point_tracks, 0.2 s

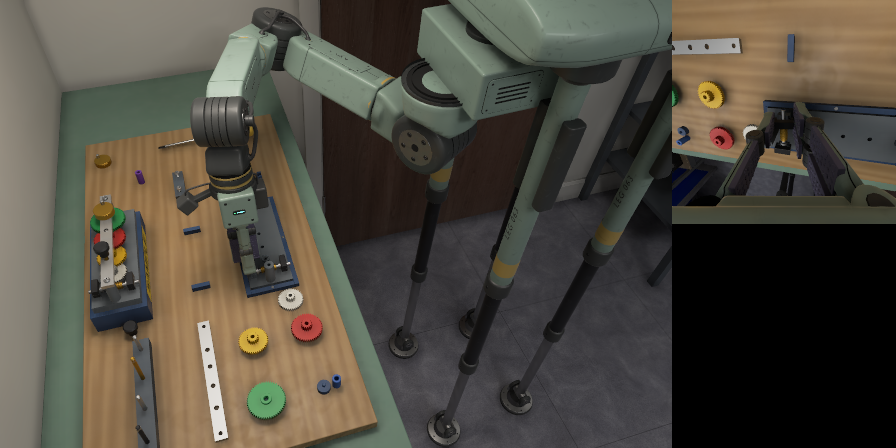R -146 55 916, 5 79 61, -28 -57 77, 23. Base. Camera 791, 1 -67 -74
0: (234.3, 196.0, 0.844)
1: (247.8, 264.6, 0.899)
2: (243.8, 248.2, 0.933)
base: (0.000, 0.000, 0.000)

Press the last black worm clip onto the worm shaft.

0: (234.6, 197.2, 0.845)
1: (247.4, 263.3, 0.906)
2: (244.5, 251.3, 0.930)
